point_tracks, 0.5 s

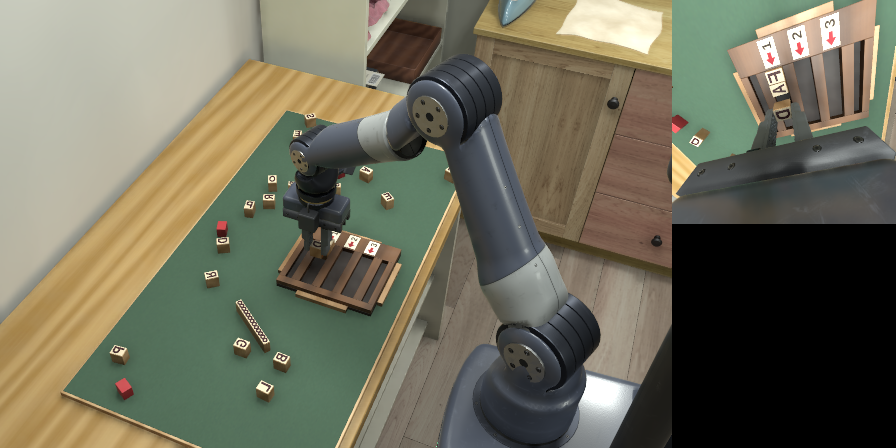R -35 39 1398, -1 71 70, 92 28 -27, 23. Base. Camera 1079, 1 -72 -70
0: (315.5, 196.3, 1.314)
1: (305.4, 241.0, 1.403)
2: (326.6, 247.5, 1.392)
base: (0.000, 0.000, 0.000)

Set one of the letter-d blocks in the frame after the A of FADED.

0: (315.4, 200.0, 1.319)
1: (308.6, 245.2, 1.407)
2: (323.2, 249.7, 1.399)
